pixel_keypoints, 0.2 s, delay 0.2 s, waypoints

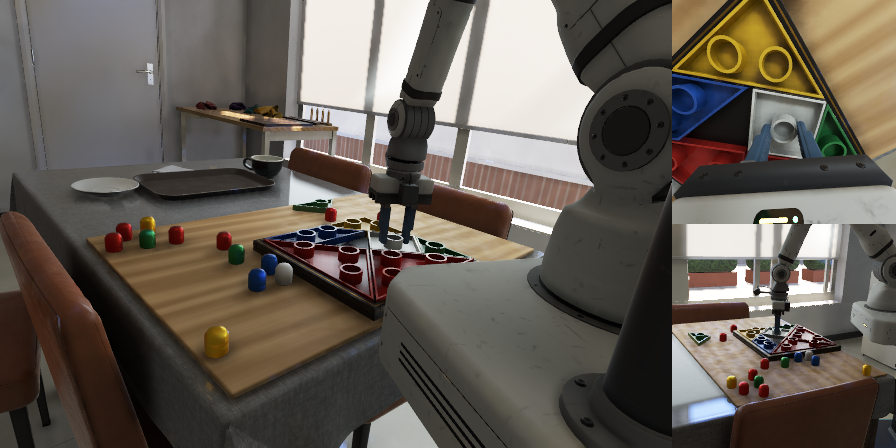R 114 25 834, -9 94 32, 97 1 25, 36. Camera 321, 9 -94 -32

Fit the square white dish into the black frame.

R565428499542517498572517501
